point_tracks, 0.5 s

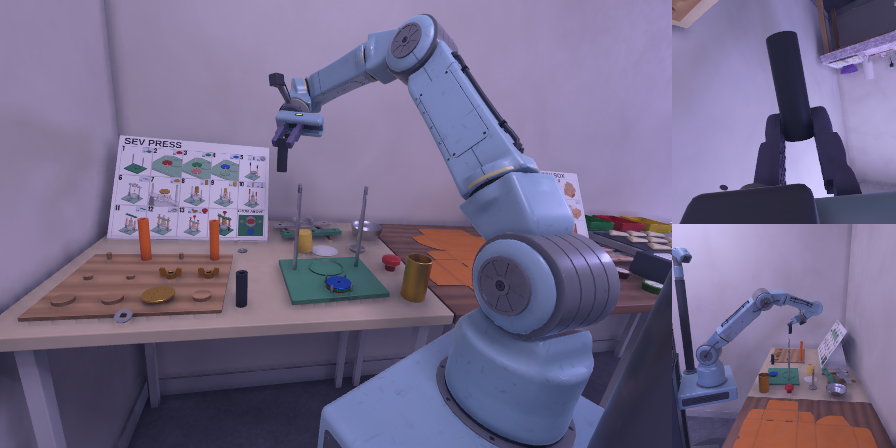R -121 -177 653, -24 75 -62, 97 16 -18, 20. Base. Camera 351, 10 -95 -30
0: (295.9, 110.0, 0.727)
1: (269.1, 138.7, 0.657)
2: (286.9, 140.8, 0.649)
base: (0.000, 0.000, 0.000)

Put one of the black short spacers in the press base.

0: (298.9, 109.7, 0.727)
1: (274.9, 138.1, 0.655)
2: (288.5, 139.8, 0.649)
